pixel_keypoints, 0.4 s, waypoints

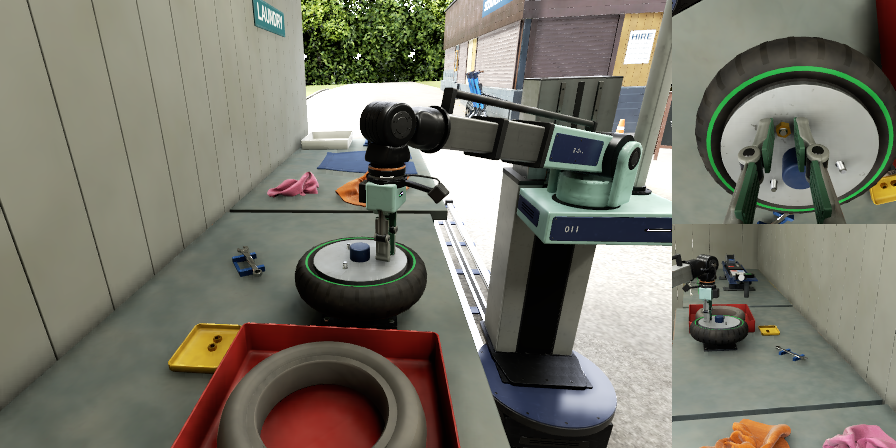R 92 47 713, 4 93 36, -44 34 -83, 19. Base. Camera 429, -3 -93 -36

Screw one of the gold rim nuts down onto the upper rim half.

R549445503550535492546542514 B500500500
